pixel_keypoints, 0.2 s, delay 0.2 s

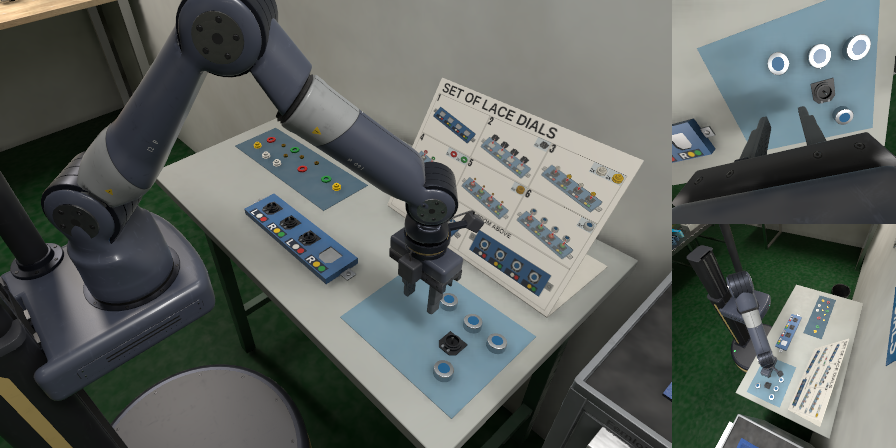R 145 124 823, 6 74 67, 65 48 -59, 42. Base. Camera 710, -6 -75 -65

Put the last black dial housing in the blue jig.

R622576463601633468631667465 B500500500
